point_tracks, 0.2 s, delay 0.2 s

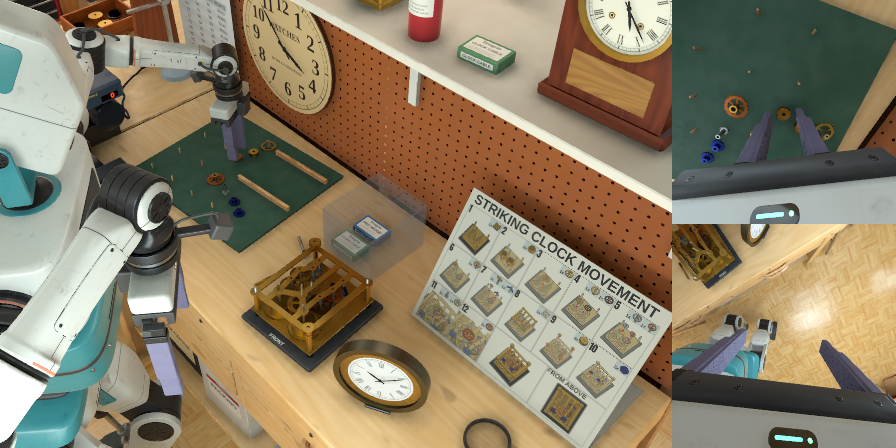R -212 155 969, 1 71 70, 10 70 -71, 128. L -250 -188 1843, 2 71 70, 30 -67 67, 40. Base. Camera 1199, -1 -71 -70
0: (158.6, 280.9, 0.885)
1: (178.2, 297.3, 1.021)
2: (171.8, 388.3, 0.916)
10: (230.4, 109.2, 1.758)
11: (240.6, 141.2, 1.863)
12: (231.1, 155.6, 1.822)
base: (0.000, 0.000, 0.000)

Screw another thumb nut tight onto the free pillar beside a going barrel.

0: (158.8, 280.9, 0.885)
1: (178.4, 297.3, 1.021)
2: (172.0, 388.3, 0.916)
10: (231.0, 115.3, 1.772)
11: (241.1, 146.8, 1.876)
12: (231.7, 161.3, 1.835)
